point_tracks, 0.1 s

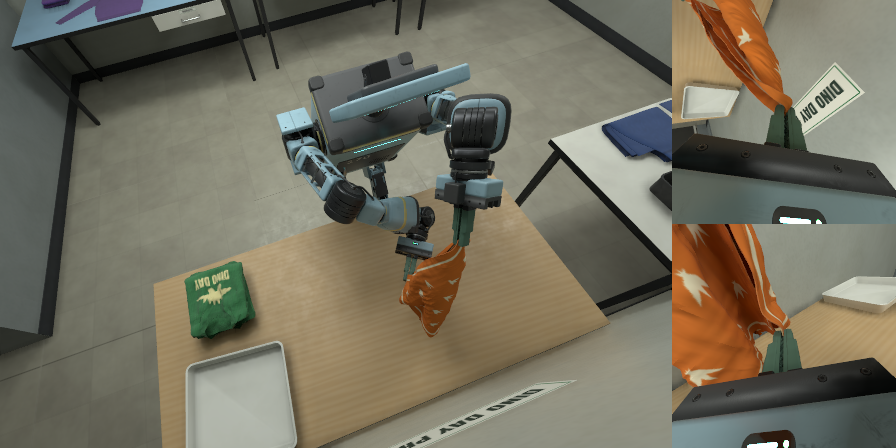R 223 167 962, -28 90 -32, -95 -23 20, 2. L 246 29 606, 1 96 28, 51 24 -83, 3. Base. Camera 1131, -7 -49 -87
0: (414.4, 241.0, 1.000)
1: (410.2, 277.5, 0.959)
2: (403.2, 275.7, 0.964)
10: (467.2, 176.8, 0.572)
11: (465.3, 239.6, 0.596)
12: (455.4, 236.4, 0.615)
base: (0.000, 0.000, 0.000)

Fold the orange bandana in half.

0: (409.2, 239.0, 1.003)
1: (407.9, 275.7, 0.961)
2: (401.4, 274.5, 0.964)
10: (466.9, 175.7, 0.574)
11: (465.6, 238.5, 0.598)
12: (454.9, 234.9, 0.619)
